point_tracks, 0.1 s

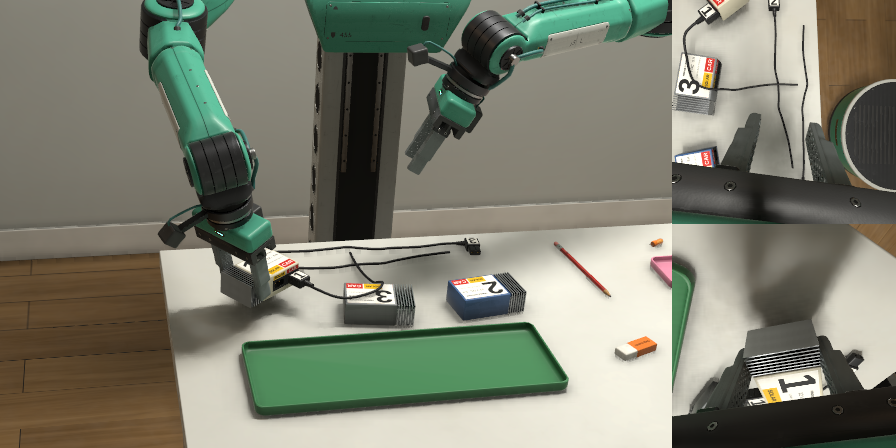R -129 81 1587, 12 76 63, -75 -35 56, 60. L 120 -100 1682, -51 77 39, -1 -46 89, 44. Camera 865, 5 -89 -46
0: (229.1, 214.8, 1.510)
1: (264.2, 290.6, 1.564)
2: (224.4, 269.5, 1.609)
10: (458.6, 91.6, 1.635)
11: (413.1, 148.0, 1.710)
12: (416.2, 165.4, 1.654)

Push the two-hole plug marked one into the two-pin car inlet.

0: (223.1, 229.2, 1.517)
1: (255.2, 303.8, 1.572)
2: (222.1, 284.3, 1.612)
10: (458.8, 91.8, 1.635)
11: (413.2, 148.1, 1.710)
12: (416.3, 165.5, 1.654)
